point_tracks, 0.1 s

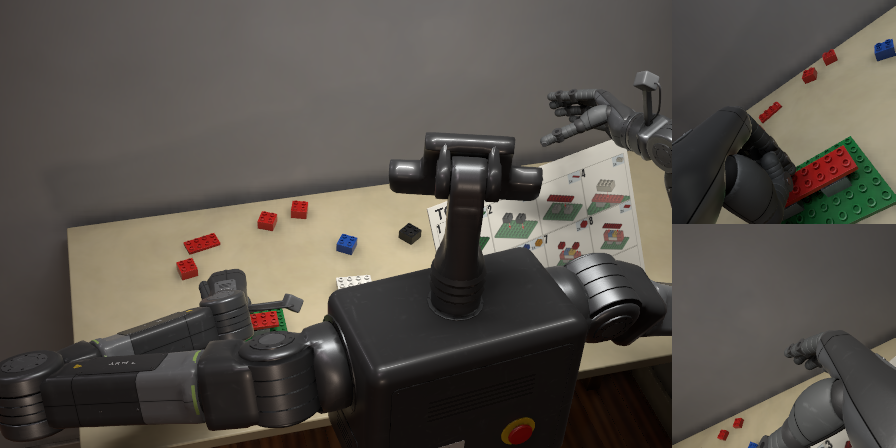R 344 -167 1558, -88 14 45, 27 -64 72, 96, tips 15 -12 123, 21 106 124, 4 106 125, -13 107 122, -28 104 102. L -164 149 1661, 1 51 86, 19 84 -51, 0, tips 22 -45 81, 17 -50 125, 6 -44 74, -10 -40 66, -22 -39 60. Base. Camera 1297, 3 -74 -67
0: (627.5, 103.3, 1.504)
1: (547.0, 139.1, 1.516)
2: (554.7, 98.3, 1.600)
3: (0.015, -0.012, 0.123)
4: (0.021, 0.106, 0.124)
5: (0.004, 0.106, 0.125)
6: (-0.013, 0.107, 0.122)
7: (-0.028, 0.104, 0.102)
10: (231.4, 277.6, 1.558)
11: (239.5, 315.7, 1.656)
12: (237.8, 305.3, 1.666)
13: (0.022, -0.045, 0.081)
14: (0.017, -0.050, 0.125)
15: (0.006, -0.044, 0.074)
16: (-0.010, -0.040, 0.066)
17: (-0.022, -0.039, 0.060)
base: (0.000, 0.000, 0.000)

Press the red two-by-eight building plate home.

10: (231.9, 284.8, 1.564)
11: (239.9, 322.3, 1.662)
12: (238.3, 311.9, 1.672)
13: (0.021, -0.044, 0.081)
14: (0.017, -0.049, 0.125)
15: (0.006, -0.043, 0.075)
